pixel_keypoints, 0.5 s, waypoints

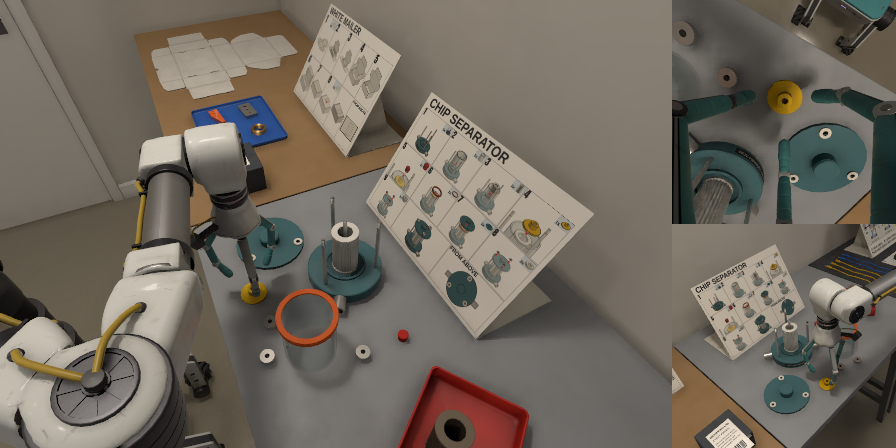R -167 99 801, 1 70 72, -38 -66 65, 72, tips 0 -43 199, 37 21 199, -36 21 199. Base. Camera 705, -1 -70 -72

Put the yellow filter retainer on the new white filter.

R404522516421610513410555516t500500500i500500500m500500500 B500500500
